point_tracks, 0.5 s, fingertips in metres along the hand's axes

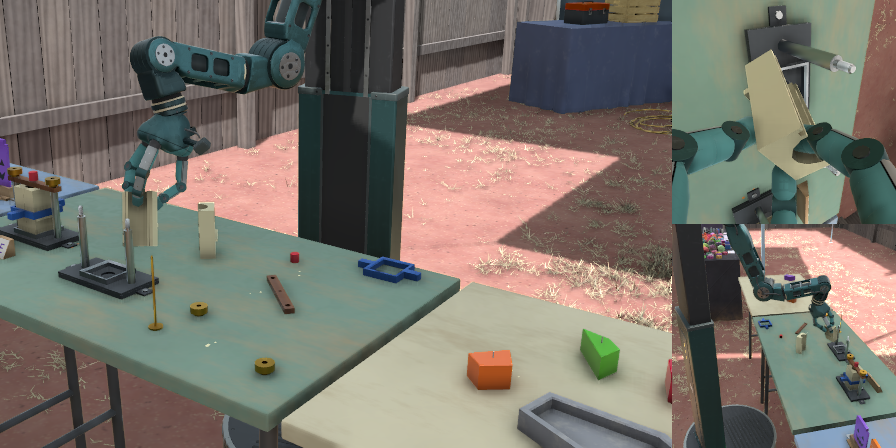R -338 -45 1405, -37 93 -4, -83 -35 -42, 24, tips 0 -25 153, 10 6 153, -21 12 152. Base. Camera 555, 2 -95 -32
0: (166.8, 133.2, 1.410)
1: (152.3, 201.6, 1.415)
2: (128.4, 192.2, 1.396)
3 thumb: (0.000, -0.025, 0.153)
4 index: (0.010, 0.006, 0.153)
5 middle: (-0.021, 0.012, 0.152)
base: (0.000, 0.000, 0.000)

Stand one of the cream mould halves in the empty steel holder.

0: (138.4, 131.6, 1.394)
1: (120.3, 199.1, 1.401)
2: (106.9, 194.5, 1.378)
3 thumb: (0.000, -0.024, 0.152)
4 index: (-0.003, -0.002, 0.145)
5 middle: (-0.020, 0.012, 0.152)
